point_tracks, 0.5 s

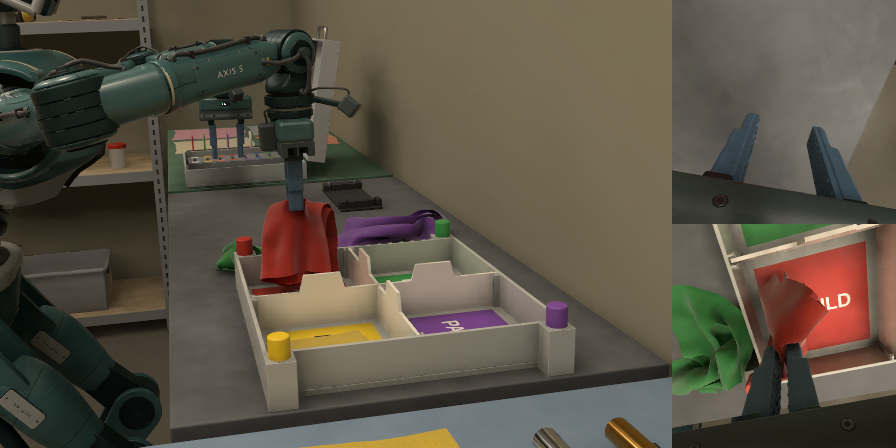R -58 -33 1151, 4 96 26, 20 25 -95, 8. L -235 -155 1742, 2 97 25, -98 7 -18, 44. Base. Camera 401, -4 -97 -25
0: (289.5, 116.1, 1.119)
1: (292.8, 197.7, 1.164)
2: (295.6, 202.0, 1.138)
10: (223.7, 95.6, 1.711)
11: (211.9, 152.1, 1.736)
12: (241.5, 150.6, 1.747)
base: (0.000, 0.000, 0.000)

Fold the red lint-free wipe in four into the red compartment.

0: (288.3, 126.3, 1.138)
1: (291.8, 206.4, 1.181)
2: (294.3, 210.4, 1.158)
